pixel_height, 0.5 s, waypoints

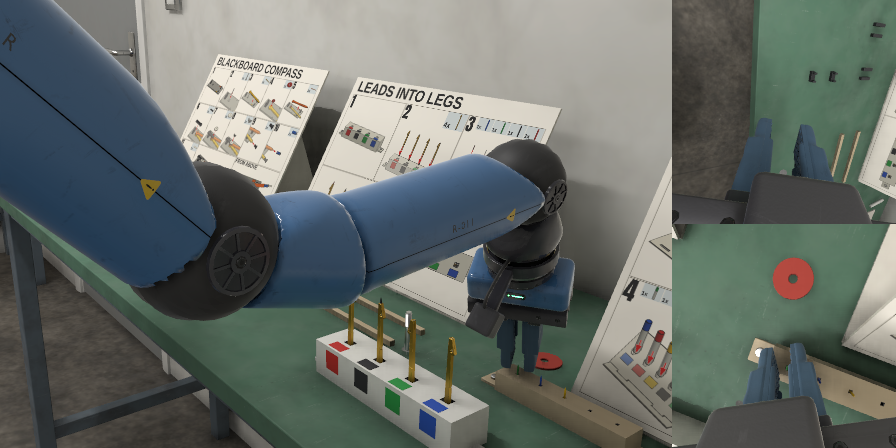R 195 372 720, 14 93 35, 92 0 -38, 13. L -279 259 900, 32 90 30, 77 -43 47, 22. Base. Camera 416, 0 30 95, 100 0 0

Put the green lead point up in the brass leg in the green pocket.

R519357039500500500487 L109201158 B500500500
